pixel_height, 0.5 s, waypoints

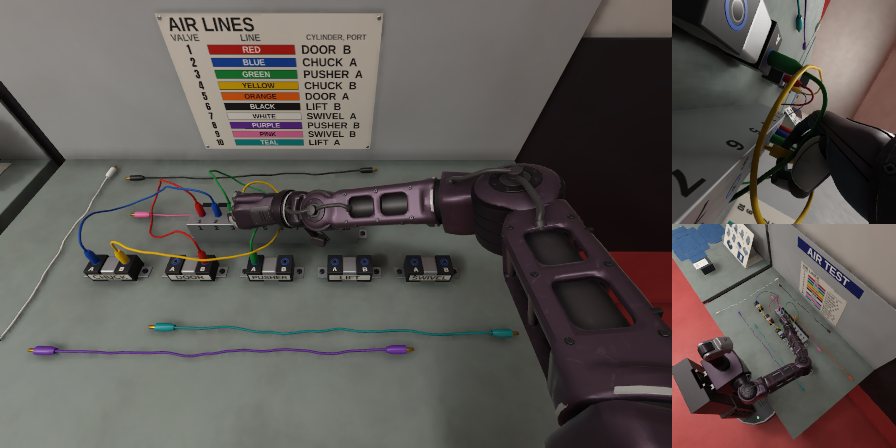R -180 448 427, -46 38 80, -87 1 -50, 2, tips 13 28 90, 15 47 92, 6 38 52, -8 36 47, -18 35 43. Base. Head 0 50. Camera 534, 0 77 64, 100 0 0

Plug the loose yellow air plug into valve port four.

R247209070491500515498t504522486i505478483m500500500r500500500l500500500 B500500500 E501500
